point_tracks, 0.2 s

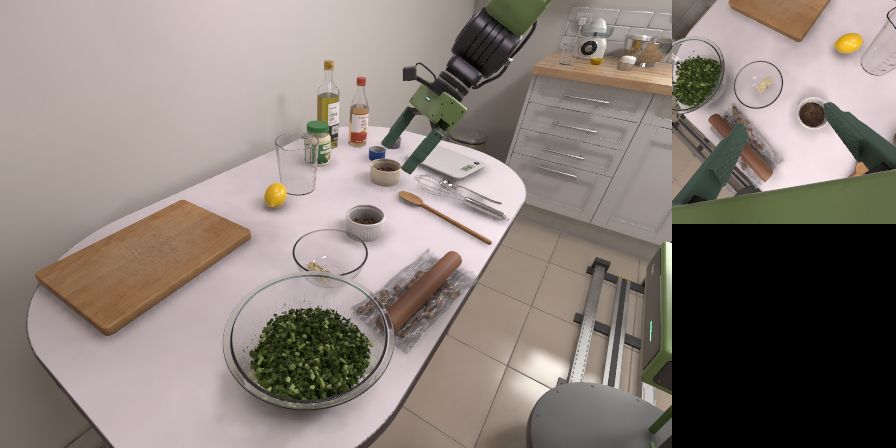R 125 -141 754, -58 73 37, -24 -58 78, 104. Base. Camera 545, 3 -82 -57
0: (438.0, 101.4, 0.710)
1: (409.5, 166.6, 0.705)
2: (386.8, 139.7, 0.802)
base: (0.000, 0.000, 0.000)

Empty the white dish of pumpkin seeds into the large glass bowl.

0: (431.5, 118.1, 0.754)
1: (404.9, 178.9, 0.744)
2: (381.0, 152.3, 0.840)
